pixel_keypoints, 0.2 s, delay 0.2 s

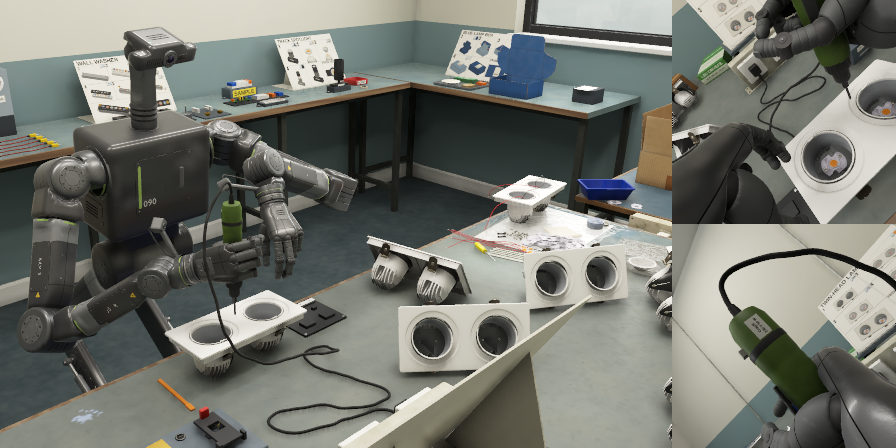R -143 33 1364, 87 -30 40, 42 1 -91, 5, tips 19 24 123, 19 43 115, 6 45 79, -10 40 76, -23 40 71. L -135 94 1515, -8 94 33, -51 -32 80, 57, tips 15 -10 125, 23 -82 125, 6 -83 125, -10 -40 66, -21 -39 60. Base. Camera 1572, 1 -93 -37

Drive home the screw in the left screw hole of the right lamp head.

R359561481415531484421532480t497501502i498515507m501499494r500500490l502499488 L423493478413562480430583476t500500500i500500500m500500500r500500500l500500500 B500500500
